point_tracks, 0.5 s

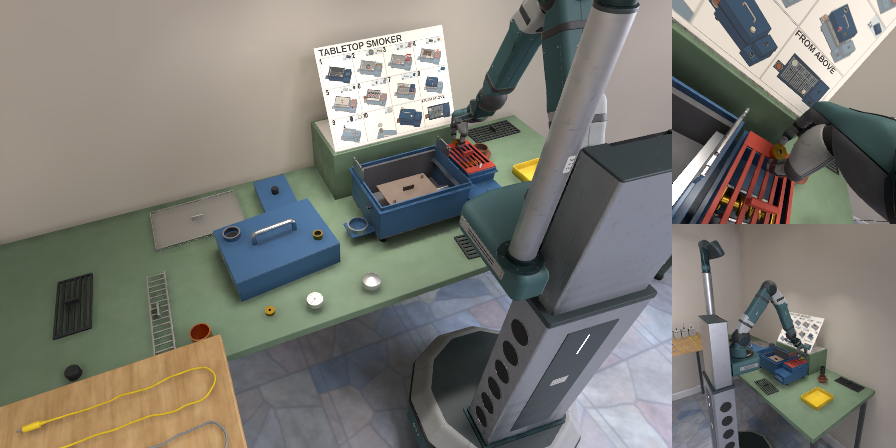R 388 -269 1425, 3 72 70, -21 -68 70, 16, tips 15 24 125, 16 67 126, 7 45 69. Base. Camera 960, -3 -72 -69
0: (462.6, 105.5, 1.341)
1: (458.4, 142.3, 1.412)
2: (453.9, 136.1, 1.437)
3: (0.015, 0.024, 0.125)
4: (0.016, 0.067, 0.126)
5: (0.007, 0.045, 0.069)
base: (0.000, 0.000, 0.000)

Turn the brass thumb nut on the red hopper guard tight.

0: (462.7, 105.4, 1.341)
1: (457.4, 140.8, 1.418)
2: (454.9, 137.4, 1.432)
3: (0.009, 0.043, 0.124)
4: (0.025, 0.049, 0.123)
5: (0.007, 0.045, 0.068)
